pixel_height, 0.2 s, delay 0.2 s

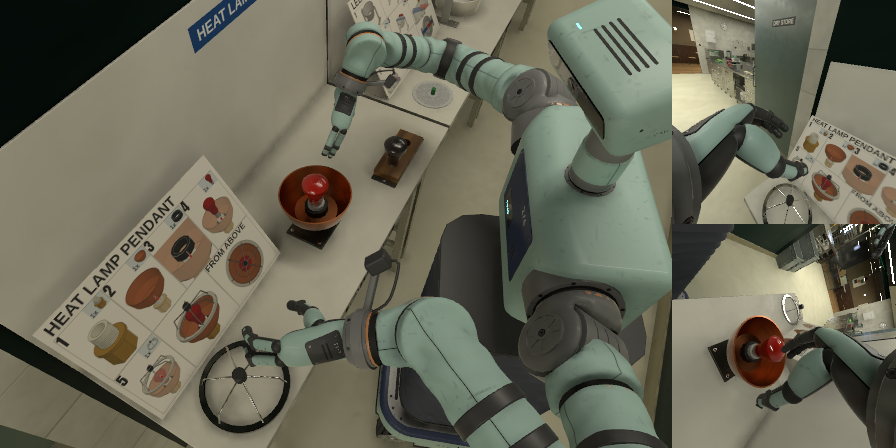R -3 719 703, -29 95 12, -24 5 -97, 66, tips 12 0 105, 18 79 106, 4 79 106. L -76 534 213, -55 59 59, 77 9 63, 51, tips 13 -8 105, 18 -72 106, 3 -71 105. Base. Camera 935, 0 83 56, 100 0 0

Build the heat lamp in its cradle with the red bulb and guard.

R352106234514500530501t500500500i500500500 L256349311495513492472t501476496i500517498m500509499 B500500500
